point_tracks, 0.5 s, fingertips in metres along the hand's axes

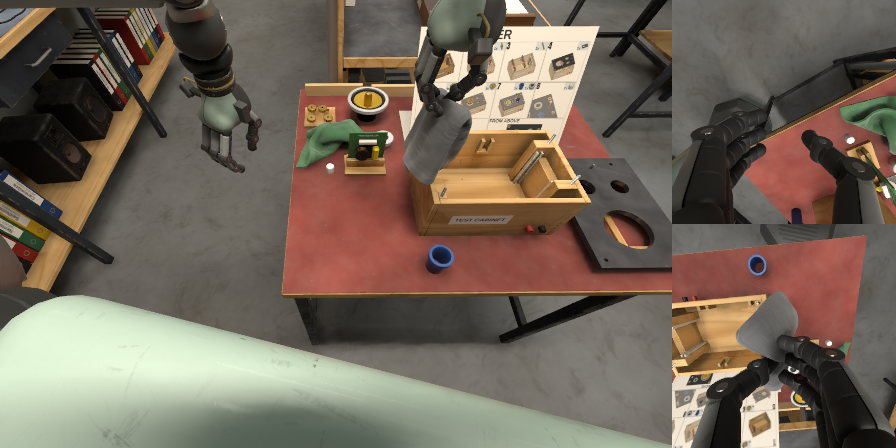R 162 -199 464, -2 53 85, -100 -2 -2, 5, tips 0 -16 145, 23 2 146, 0 8 147, -23 -1 145. L -195 -147 604, -1 53 85, 56 -70 45, 40, tips 0 30 145, 23 -28 146, 0 -28 146, -23 -28 147. Base. Camera 1404, 0 -53 -85
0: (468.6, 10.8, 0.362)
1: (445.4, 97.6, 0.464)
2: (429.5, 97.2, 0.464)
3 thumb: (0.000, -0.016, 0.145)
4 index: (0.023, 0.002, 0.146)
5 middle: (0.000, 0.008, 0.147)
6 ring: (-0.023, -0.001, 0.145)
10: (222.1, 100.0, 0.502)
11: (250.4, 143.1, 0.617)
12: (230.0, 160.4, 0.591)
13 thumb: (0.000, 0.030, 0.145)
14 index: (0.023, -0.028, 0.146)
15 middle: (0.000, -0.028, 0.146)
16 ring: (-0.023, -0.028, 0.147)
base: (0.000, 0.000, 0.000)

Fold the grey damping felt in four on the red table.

0: (526.3, 0.2, 0.369)
1: (490.7, 88.0, 0.471)
2: (478.3, 87.9, 0.471)
3 thumb: (0.000, -0.009, 0.142)
4 index: (0.023, 0.000, 0.145)
5 middle: (0.000, 0.003, 0.145)
10: (221.9, 100.0, 0.502)
11: (250.2, 143.2, 0.617)
12: (229.9, 160.4, 0.591)
16 ring: (-0.023, -0.028, 0.146)
base: (0.000, 0.000, -0.001)
